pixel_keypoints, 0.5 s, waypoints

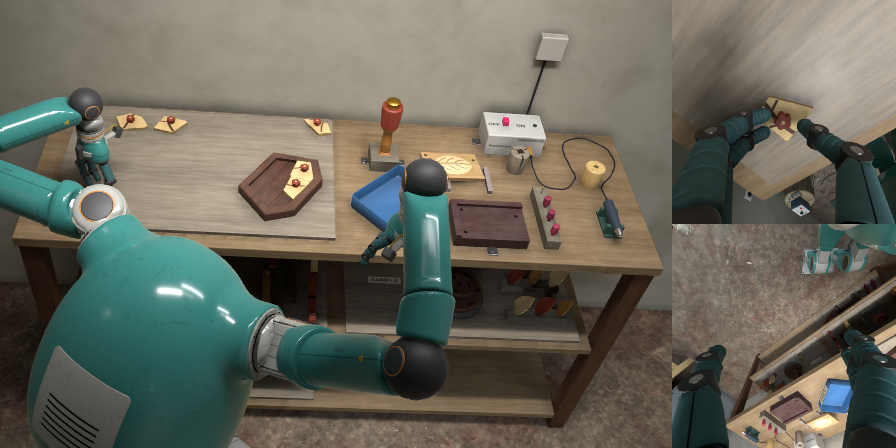R 119 91 1421, -9 68 72, -82 -47 34, 126, tips 0 -75 146, 12 74 147, -12 74 147. L -562 -97 1872, -9 69 72, 75 53 -41, 29, tips 0 23 146, 12 -22 146, -12 -23 147. Base. Camera 2190, 9 -69 -72

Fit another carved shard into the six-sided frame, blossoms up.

R575507500 L259384503270447504260436502t500494500i500504500m500505500 B500500500
